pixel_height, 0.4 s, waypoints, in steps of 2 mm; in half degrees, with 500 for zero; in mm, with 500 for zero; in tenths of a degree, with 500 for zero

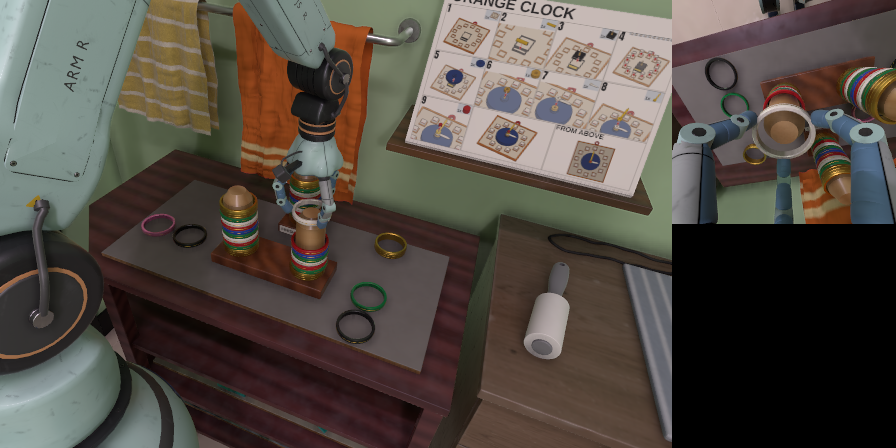R -6 457 626, 0 100 0, -44 0 90, 68, tips 0 -42 146, 37 21 146, -37 21 146. Base. Camera 1411, 5 62 79, 100 -8 0

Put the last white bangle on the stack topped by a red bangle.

R310228452500500500485t500507499i488494498m511494498
